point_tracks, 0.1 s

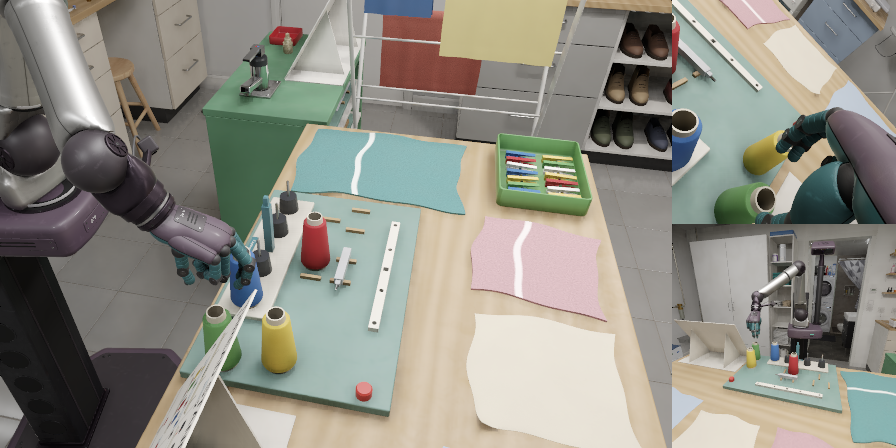R -178 78 810, -1 78 63, 100 1 0, 58, tips 15 10 124, 24 83 125, 6 83 125, -10 40 64, -21 39 59. Base. Camera 1637, 1 -78 -62
0: (201.9, 210.9, 0.735)
1: (186.9, 275.7, 0.810)
2: (239.9, 276.3, 0.810)
3: (0.015, 0.010, 0.124)
4: (0.024, 0.083, 0.125)
5: (0.006, 0.083, 0.125)
6: (-0.010, 0.040, 0.064)
7: (-0.021, 0.039, 0.059)
base: (0.000, 0.000, 0.000)

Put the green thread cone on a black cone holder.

0: (199.9, 232.3, 0.734)
1: (184.7, 296.0, 0.808)
2: (238.1, 295.2, 0.811)
6: (-0.010, 0.040, 0.066)
7: (-0.021, 0.039, 0.060)
